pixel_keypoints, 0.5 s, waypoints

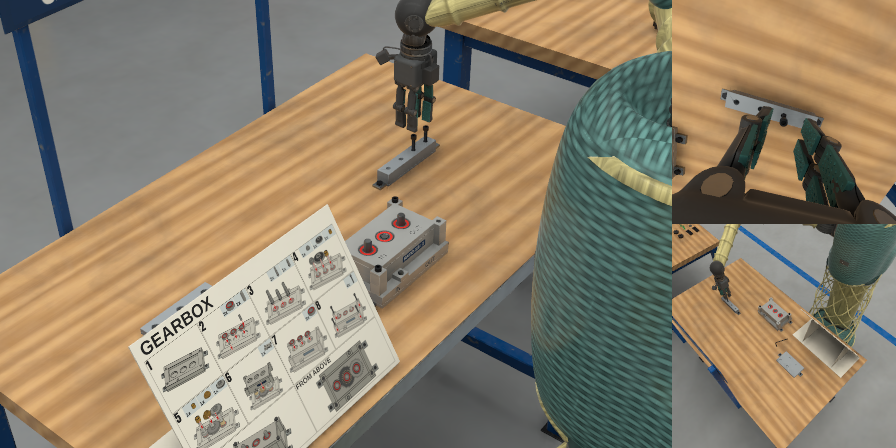R 164 -226 2165, 2 80 60, 64 -47 60, 40. Base. Camera 1242, -2 -80 -60

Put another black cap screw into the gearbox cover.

R578275506571356508583344503 B500500500
